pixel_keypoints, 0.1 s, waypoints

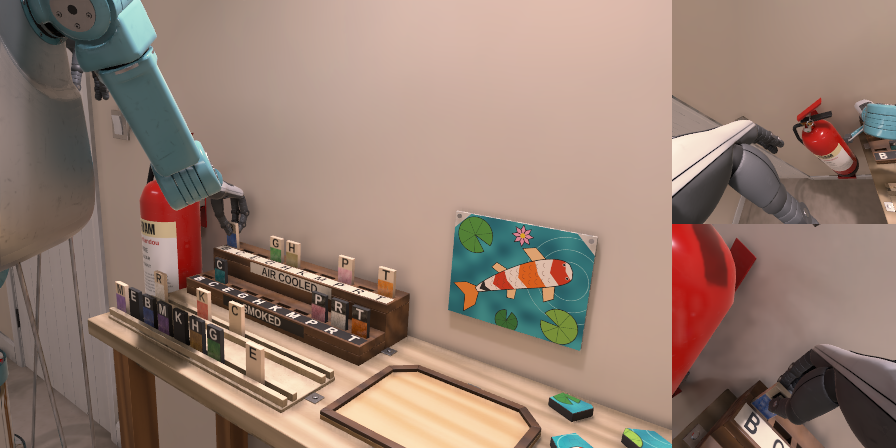R -249 10 1336, 8 92 37, 58 -35 74, 4, tips 15 36 124, 21 55 125, 5 55 125. L -502 -262 1126, -3 97 25, -9 25 -96, 96, tips 15 12 123, 21 -106 124, 4 -106 125. Base. Camera 489, 3 -97 -26

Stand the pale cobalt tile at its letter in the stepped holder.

R389438501394510503399506499t502517494i499491496m500493497 L248214500 B500500500
